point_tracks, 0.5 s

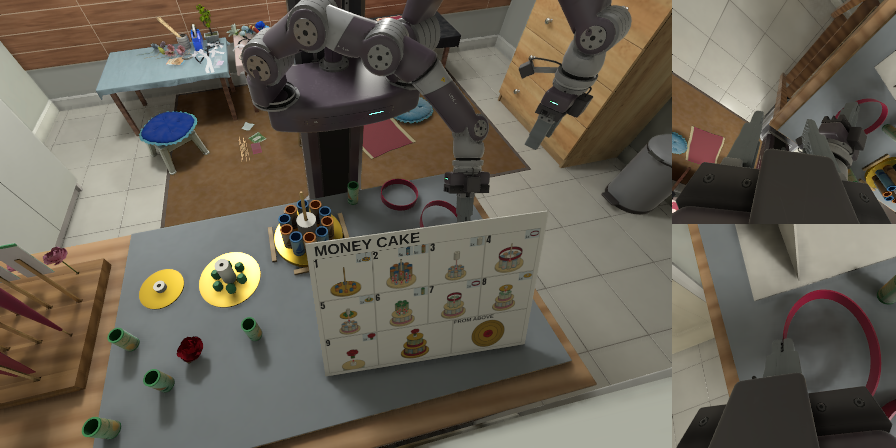R 322 -8 819, 2 97 23, -100 2 0, 2. L 465 -200 739, 3 59 80, -73 56 -39, 51. Base. Camera 725, -3 -59 -81
0: (465.9, 172.1, 0.792)
1: (466.9, 219.9, 0.819)
2: (458.3, 220.1, 0.819)
10: (567.9, 86.1, 0.642)
11: (531.2, 142.5, 0.725)
12: (546.5, 128.3, 0.753)
base: (0.000, 0.000, 0.000)

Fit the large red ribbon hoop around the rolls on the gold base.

0: (465.1, 172.4, 0.792)
1: (466.6, 220.2, 0.819)
2: (456.9, 220.4, 0.819)
10: (567.9, 86.2, 0.643)
11: (531.2, 142.5, 0.725)
12: (546.5, 128.3, 0.753)
base: (0.000, 0.000, -0.001)
